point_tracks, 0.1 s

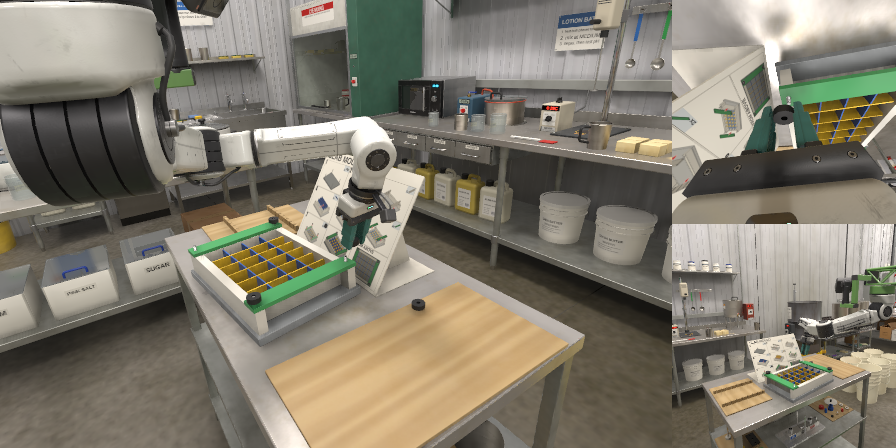R 39 35 869, -14 78 61, -76 31 -57, 28. Base. Camera 526, -7 -92 -39
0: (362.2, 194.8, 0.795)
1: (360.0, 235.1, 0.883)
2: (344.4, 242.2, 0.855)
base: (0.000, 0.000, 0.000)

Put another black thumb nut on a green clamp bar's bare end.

0: (354.6, 193.2, 0.806)
1: (347.9, 235.4, 0.885)
2: (341.5, 238.5, 0.872)
